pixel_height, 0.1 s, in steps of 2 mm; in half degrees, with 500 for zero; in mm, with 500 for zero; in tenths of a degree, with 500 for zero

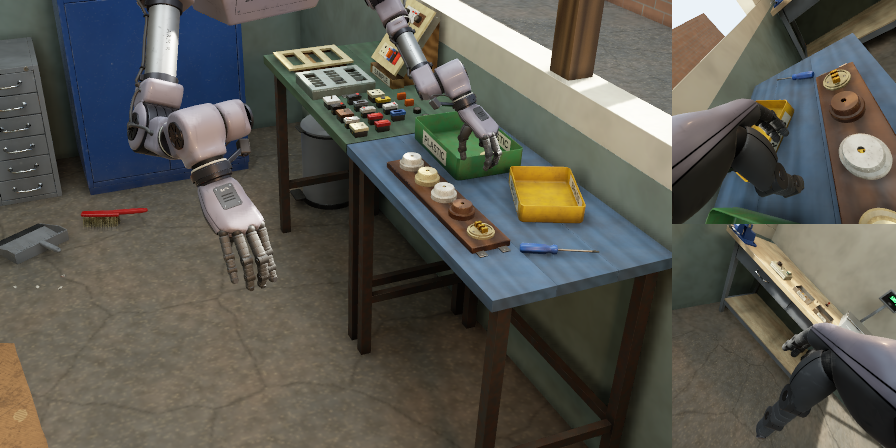R -146 734 1138, 0 100 0, 62 0 -79, 96, tips 15 -12 123, 26 105 124, 5 106 125, -16 106 122, -40 102 103. L 357 957 1960, 0 100 0, -71 0 70, 61, tips 15 -9 124, 24 -85 125, 5 -85 125, -11 -40 66, -27 -37 59. Base. Camera 1820, 0 50 86, 100 0 0

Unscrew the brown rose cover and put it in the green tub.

R245260543 L473164432500535500499t500500500i500499500m500499500r500500500l500500500 B500500500
